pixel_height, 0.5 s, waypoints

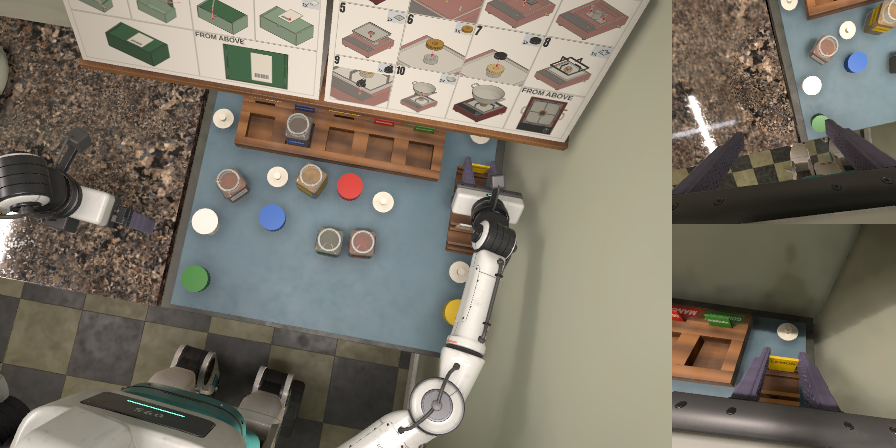R 321 1070 289, 13 69 71, 98 0 -18, 43. L -389 880 146, 0 100 0, 96 0 -26, 128. Base. Camera 1158, 1 99 15, 100 -1 0

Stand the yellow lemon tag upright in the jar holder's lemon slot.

R438151130499500500490 L110215279 B500500500
